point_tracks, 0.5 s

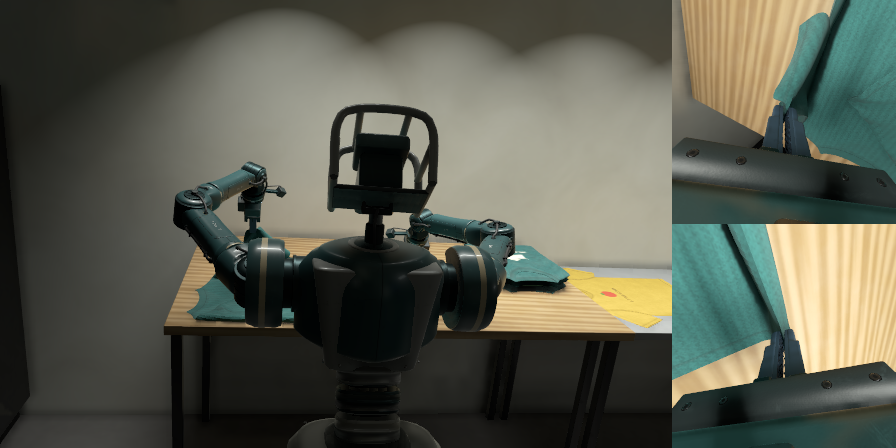R 239 142 1841, -11 73 67, -6 -68 73, 4. L -258 11 1735, -11 73 67, 6 68 -73, 5. Base. Camera 695, 7 -96 -28
0: (415.0, 240.0, 1.761)
1: (408.1, 268.7, 1.832)
2: (407.0, 263.3, 1.850)
10: (252.2, 197.0, 1.655)
11: (251.8, 229.3, 1.726)
12: (252.2, 223.8, 1.745)
base: (0.000, 0.000, 0.000)

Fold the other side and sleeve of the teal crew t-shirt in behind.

0: (414.8, 239.8, 1.764)
1: (407.9, 268.3, 1.836)
2: (406.8, 263.2, 1.852)
10: (252.4, 196.8, 1.658)
11: (252.0, 229.2, 1.729)
12: (252.4, 223.3, 1.748)
base: (-0.002, 0.000, 0.001)
